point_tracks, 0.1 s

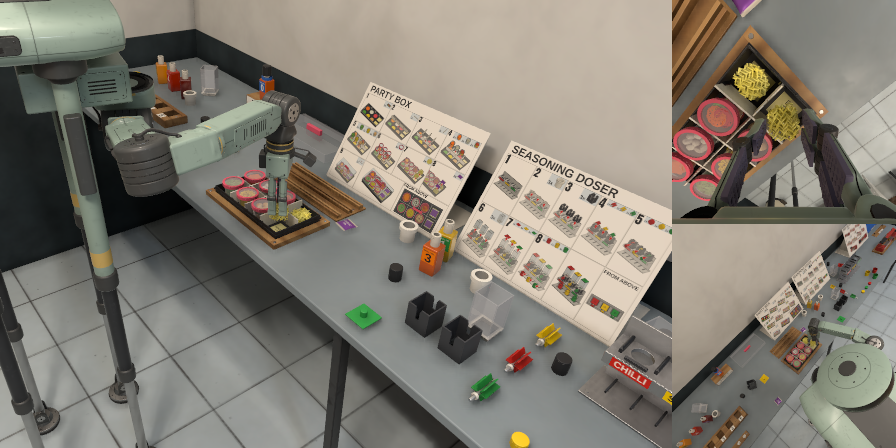R -140 -52 1383, -7 83 56, -6 55 -83, 45. Base. Camera 819, 7 -83 -55
0: (278.8, 158.2, 1.316)
1: (280.1, 195.0, 1.409)
2: (276.2, 208.7, 1.356)
base: (0.000, 0.000, 0.000)

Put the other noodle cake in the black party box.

0: (278.7, 164.8, 1.327)
1: (279.9, 201.4, 1.419)
2: (276.1, 214.7, 1.366)
